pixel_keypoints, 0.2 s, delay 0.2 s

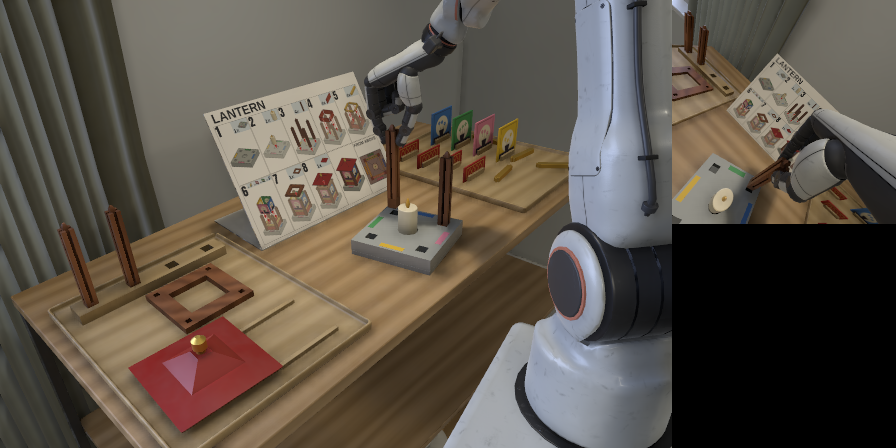R 113 -176 1069, 5 87 50, -83 -24 50, 4, tips 21 49 176, 22 83 178, 10 64 89, -14 61 80, -31 59 73. Base. Camera 585, -6 -87 -49

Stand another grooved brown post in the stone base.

R558281504562371506555368503t503524491i504476491m500500500r499500500l501500500 B500500500
